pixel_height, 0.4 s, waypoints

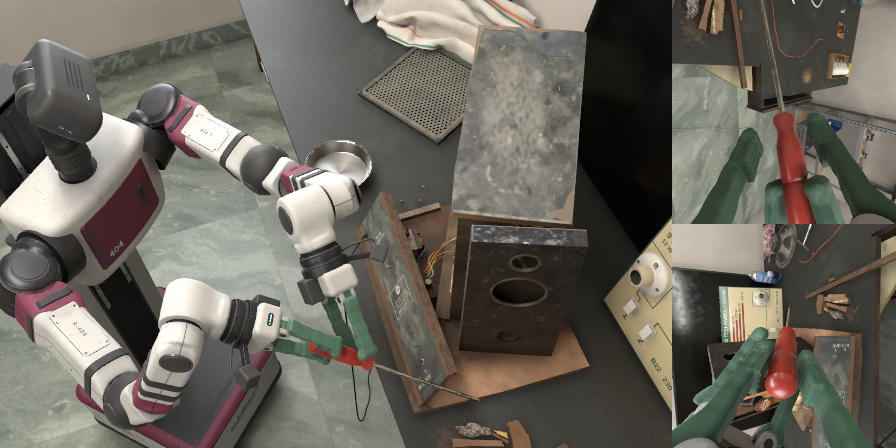R -91 1000 497, 86 50 -7, -49 86 13, 21. L -49 1019 510, 32 64 -70, 46 -75 -48, 44. Camera 1349, -6 81 58, 100 8 0

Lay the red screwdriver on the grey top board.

R326348349500500500479 L360355321499500500500
